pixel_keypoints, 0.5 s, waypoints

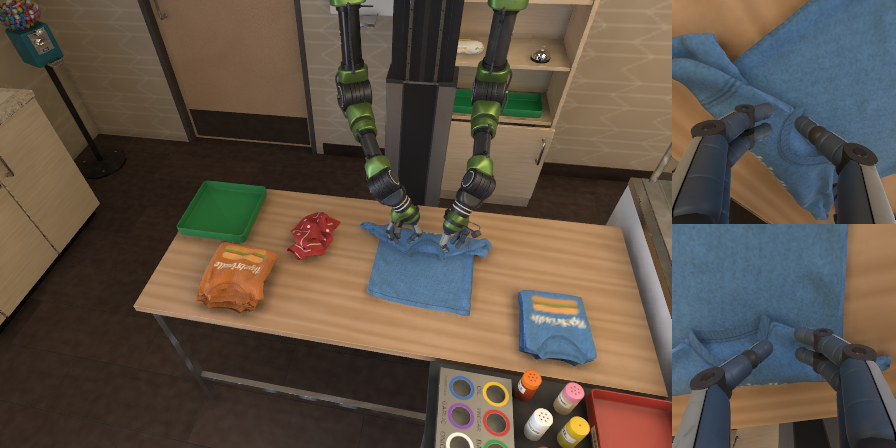R 220 48 1474, 5 69 72, -95 -19 25, 21, tips 0 -20 145, 12 18 147, -12 18 147. L 371 69 1442, 6 68 73, -80 47 -37, 21, tips 0 19 145, 12 -18 146, -12 -19 146. Base. Camera 1190, -6 -68 -73

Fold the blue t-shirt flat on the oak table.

R570480505575516511561522498t500500500i500500500m500500500 L618492504608535502619523506i500500500m500500500 B500500500
